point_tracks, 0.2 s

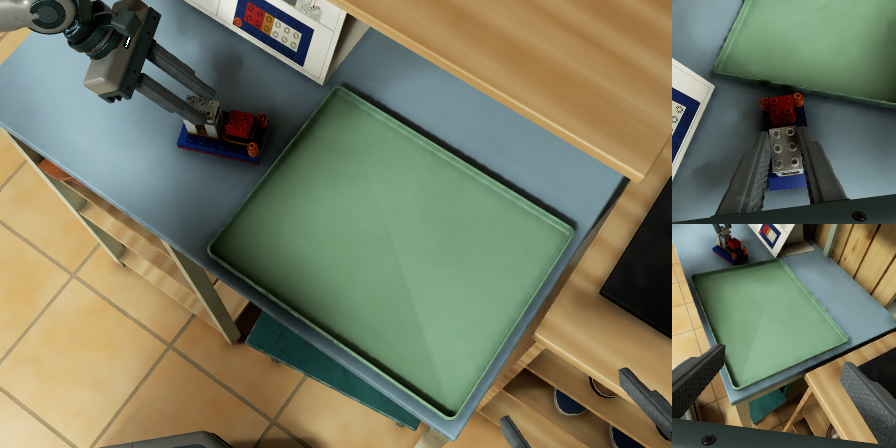R 247 193 879, -27 -44 86, 93 -35 11, 128. L -192 -169 1178, 60 40 69, -24 91 -33, 31. Camera 1140, -2 -35 -94
0: (634.9, 486.8, 0.776)
1: (505.7, 432.2, 0.871)
2: (631.8, 380.1, 0.888)
10: (134.0, 57.5, 1.095)
11: (193.7, 119.0, 1.169)
12: (204.1, 87.9, 1.186)

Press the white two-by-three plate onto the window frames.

0: (634.9, 487.1, 0.776)
1: (505.8, 432.3, 0.871)
2: (631.9, 380.3, 0.888)
10: (134.5, 58.0, 1.095)
11: (197.3, 110.0, 1.175)
12: (201.4, 97.6, 1.182)
